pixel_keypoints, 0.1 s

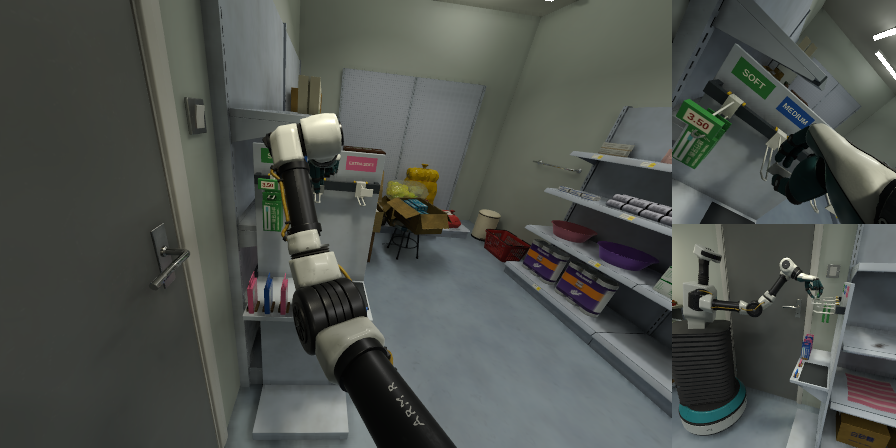R -50 -105 657, -6 68 73, 2 -73 68, 16, tips 15 31 124, 24 62 125, 7 62 125, -10 40 62, -22 40 55. Base. Head -35 16. Camera 602, 10 -91 -41

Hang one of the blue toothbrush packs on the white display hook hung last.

R481367466480439462482422479t500488500i500511500m500511500r500500501l501499503 B500500500 E501500
